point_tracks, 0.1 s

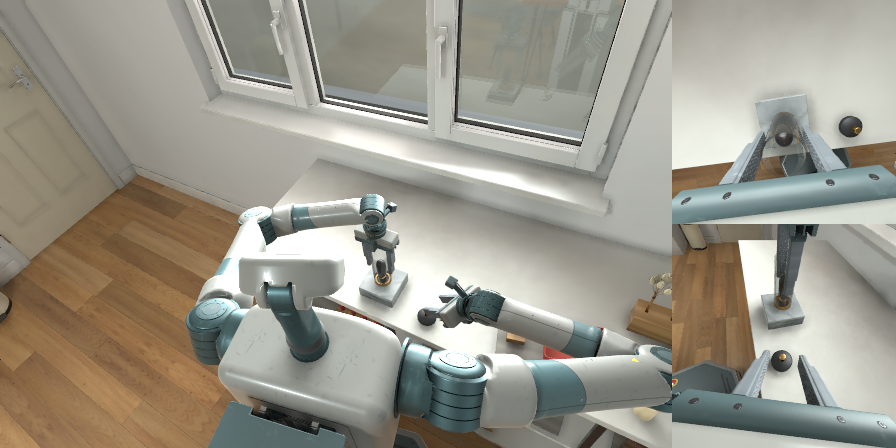R 293 238 1266, -26 16 95, 80 -52 30, 52. L 144 132 1397, 16 67 73, 84 30 -46, 67. Camera 1260, -17 -67 -73
0: (456.3, 305.2, 1.151)
1: (425.9, 311.4, 1.255)
2: (443.7, 297.1, 1.277)
10: (376.1, 240.3, 1.309)
11: (391.7, 268.6, 1.376)
12: (367.9, 259.3, 1.417)

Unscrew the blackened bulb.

0: (456.3, 305.2, 1.151)
1: (425.9, 311.3, 1.255)
2: (443.7, 297.1, 1.276)
10: (376.1, 240.1, 1.308)
11: (385.9, 273.3, 1.367)
12: (373.5, 254.5, 1.425)
